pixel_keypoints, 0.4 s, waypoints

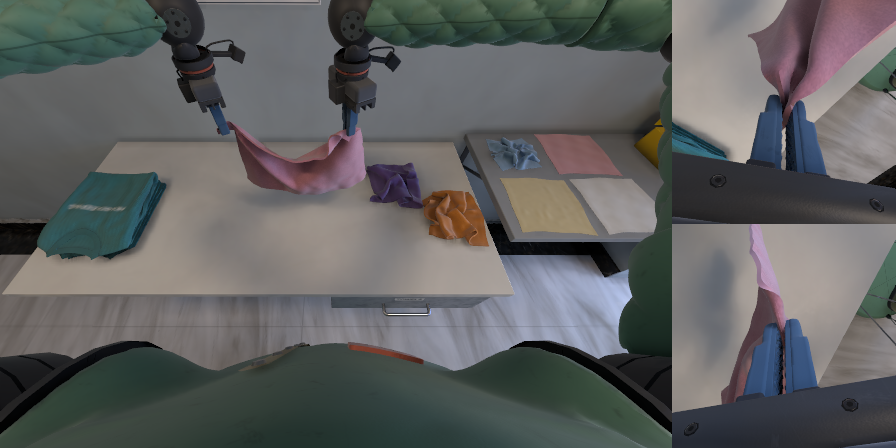R 31 -225 572, 0 55 83, 51 72 -48, 5. L -265 -227 571, 0 55 83, 44 75 -49, 5. Base. Head 0 56. Camera 1579, 0 -55 -83

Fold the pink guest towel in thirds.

R508268506504346502508353508 L356265505382350507381344501 B500500500
